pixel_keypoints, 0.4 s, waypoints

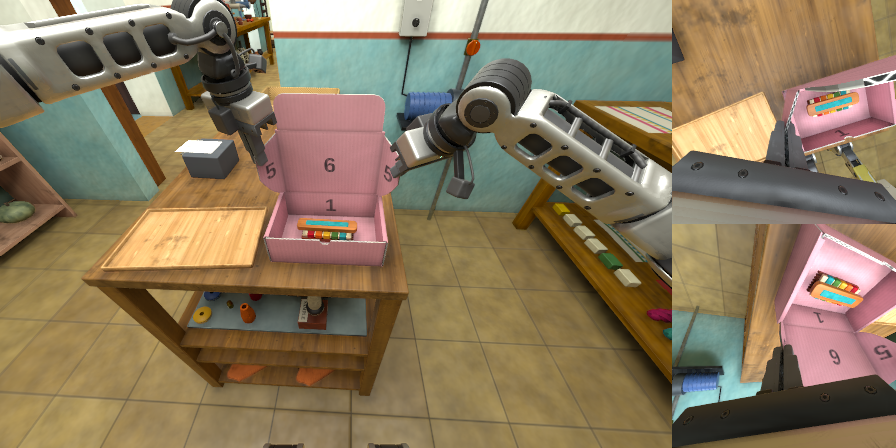R 122 -104 485, -28 20 94, -89 32 -33, 2. L -149 -129 487, 9 61 79, 83 38 -39, 2. Base. Head 0 43. Camera 426, 0 -73 -68

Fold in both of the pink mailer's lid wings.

R561399464551430479543430495 L414327454438412490430411474 B500500500 E499500
